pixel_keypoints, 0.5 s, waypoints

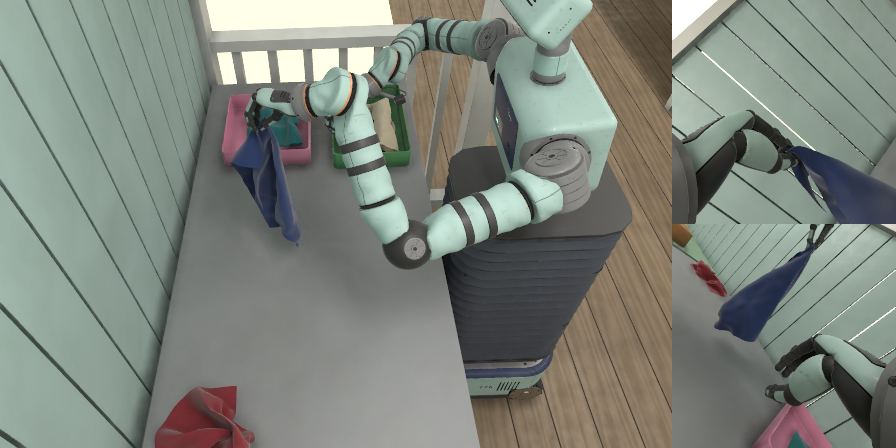R 7 -243 1353, -34 75 56, -78 10 -61, 22, tips 13 22 105, 18 56 106, 3 57 106. L -150 -192 1018, -47 47 75, 85 47 24, 0, tips 12 -31 105, 18 -42 105, 3 -40 107. Base. Camera 1067, -2 -65 -76

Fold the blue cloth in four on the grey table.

R519293500509356502494356498t500500500 L446286500t502485495i500509497m501506497 B500500500
